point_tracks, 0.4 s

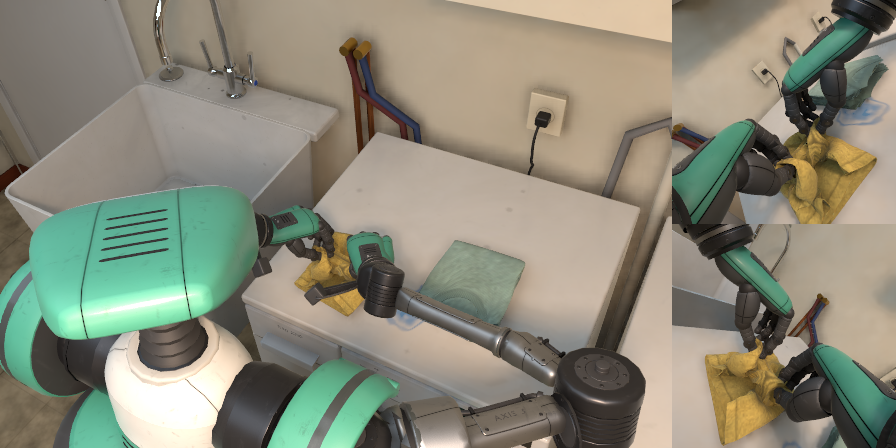R 42 82 1197, 1 39 92, -15 -91 39, 0, tips 18 45 122, 21 61 126, 4 60 125, -12 53 122, -27 55 110. L -26 56 1227, 39 53 75, -78 62 -3, 0, tips 17 -44 123, 21 -58 126, 4 -55 126, -13 -50 122, -27 -51 110. Base. Camera 1831, -9 -69 -71
0: (359.9, 244.3, 1.086)
1: (359.2, 273.9, 1.193)
2: (357.4, 263.4, 1.201)
3: (0.018, 0.045, 0.122)
4: (0.021, 0.061, 0.126)
5: (0.004, 0.060, 0.125)
6: (-0.012, 0.053, 0.122)
7: (-0.027, 0.055, 0.110)
10: (292.5, 218.2, 1.137)
11: (316.6, 256.5, 1.227)
12: (325.1, 249.7, 1.228)
13: (0.017, -0.044, 0.123)
14: (0.021, -0.058, 0.126)
15: (0.004, -0.055, 0.126)
16: (-0.013, -0.050, 0.122)
17: (-0.027, -0.051, 0.110)
base: (0.000, 0.000, 0.000)

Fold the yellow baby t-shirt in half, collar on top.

0: (354.2, 250.2, 1.084)
1: (354.0, 279.2, 1.191)
2: (352.1, 268.8, 1.199)
3: (0.019, 0.069, 0.109)
4: (0.020, 0.041, 0.118)
5: (0.004, 0.049, 0.120)
10: (288.4, 224.2, 1.135)
11: (311.8, 261.8, 1.226)
12: (320.6, 255.4, 1.226)
13: (0.016, -0.054, 0.119)
14: (0.021, -0.047, 0.122)
15: (0.004, -0.050, 0.124)
